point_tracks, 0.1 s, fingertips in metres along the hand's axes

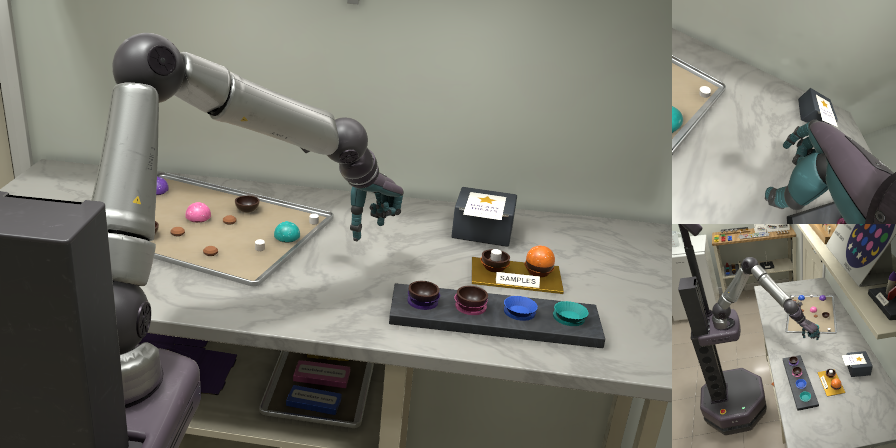R 63 4 1508, -4 89 45, 60 -33 72, 42, tips 15 7 124, 15 86 125, 6 44 74, -10 40 66, -21 39 59. Base. Camera 763, 4 -89 -45
0: (372.4, 166.4, 1.454)
1: (359.0, 231.0, 1.485)
2: (377.9, 219.9, 1.530)
3 thumb: (0.015, 0.007, 0.124)
4 index: (0.015, 0.086, 0.125)
5 middle: (0.006, 0.044, 0.074)
6 ring: (-0.010, 0.040, 0.066)
7 little: (-0.021, 0.039, 0.059)
base: (0.000, 0.000, 0.000)

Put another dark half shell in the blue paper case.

0: (346.1, 157.4, 1.493)
1: (334.0, 220.7, 1.524)
2: (352.4, 210.0, 1.569)
4 index: (0.016, 0.086, 0.125)
